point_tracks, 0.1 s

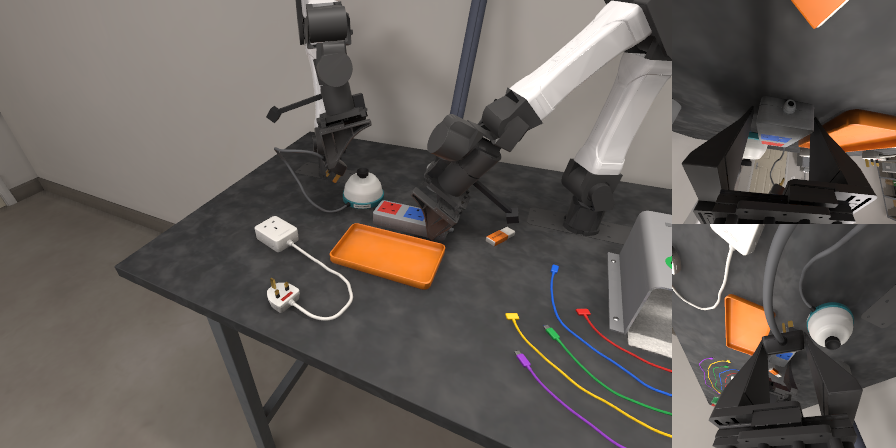R -13 -133 786, 24 88 40, -7 -40 91, 49. L 215 3 800, -44 55 71, -46 54 -70, 75. Camera 1297, -6 -81 -58
0: (313.8, 100.3, 0.738)
1: (329.9, 163.2, 0.755)
2: (328.1, 155.1, 0.817)
10: (477.4, 189.5, 0.714)
11: (430.8, 237.1, 0.766)
12: (443.1, 212.6, 0.833)

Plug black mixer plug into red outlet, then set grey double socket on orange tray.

0: (313.8, 100.2, 0.738)
1: (329.7, 162.6, 0.759)
2: (328.2, 155.7, 0.813)
10: (477.1, 189.7, 0.714)
11: (431.2, 235.4, 0.771)
12: (441.9, 214.2, 0.829)
